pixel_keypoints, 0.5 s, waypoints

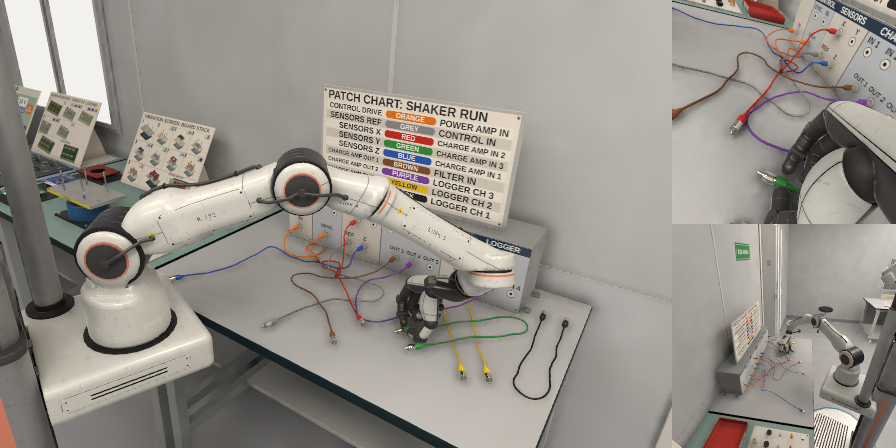R 167 254 1166, -30 89 35, -30 -43 85, 6, tips 25 47 154, 25 88 157, 9 61 105, -14 57 94, -30 55 85. Base. Camera 705, 3 -91 -41

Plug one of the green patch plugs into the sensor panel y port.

R588596499572663502568656497t501517494i503483492m500500494r500500494l501501495 B500500500
